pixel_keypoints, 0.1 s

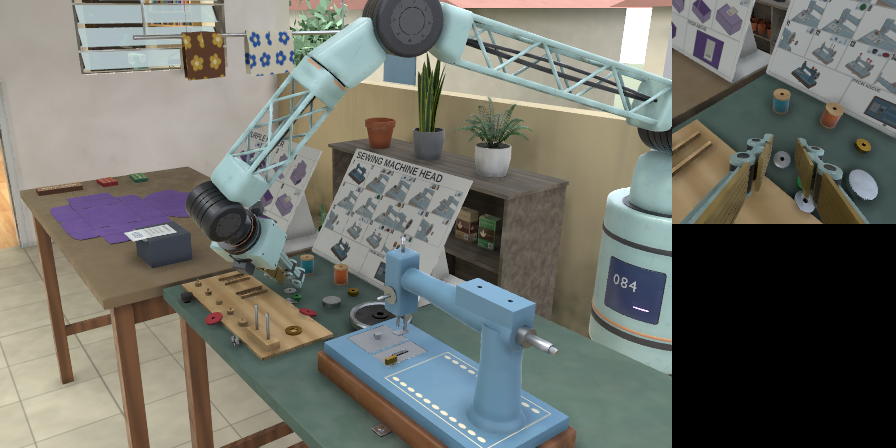R -110 119 1415, 32 42 85, 90 13 -41, 36. Base. Camera 610, -1 -95 -32

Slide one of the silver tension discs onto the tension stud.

R430555503441580503462586503 B500500500
